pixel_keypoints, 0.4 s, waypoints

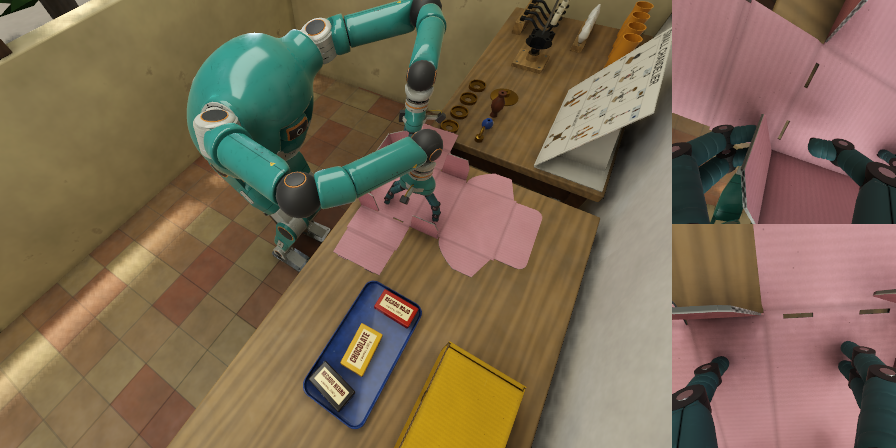R 212 -47 926, 6 53 85, -86 -41 32, 122, tips 0 -70 145, 12 69 147, -12 69 146. L 223 -226 1013, 4 61 79, -15 79 -60, 46, tips 0 32 129, 12 -31 131, -12 -31 130. Base. Camera 785, -6 -53 -84

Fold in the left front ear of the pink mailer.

R580436513594491514553464509t500508502i500491502m500497502 L574354479565413485570395478t500500500i500501500m500501499 B500500500
